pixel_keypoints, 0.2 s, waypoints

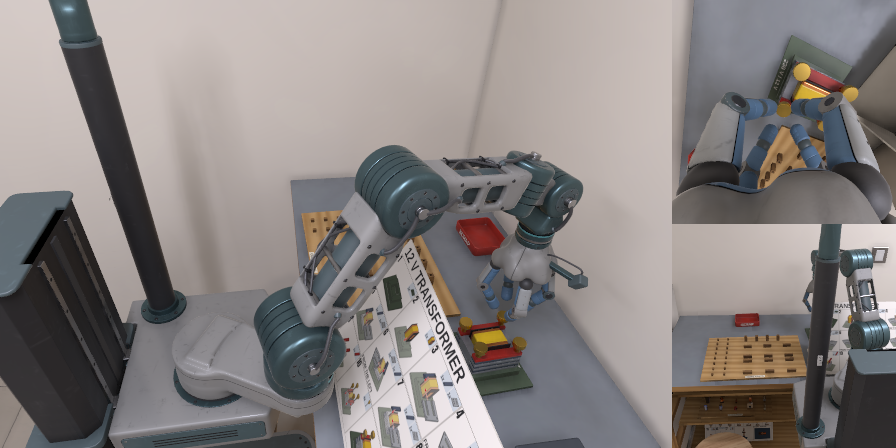R 337 155 855, -2 81 59, -98 -12 14, 33, tips 0 -26 157, 26 0 157, 0 26 158, -26 0 157. Base. Camera 764, 2 -80 -60

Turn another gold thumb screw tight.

R684557515683625518653625509t500500500i500500500m500501500r500500500 B500500500
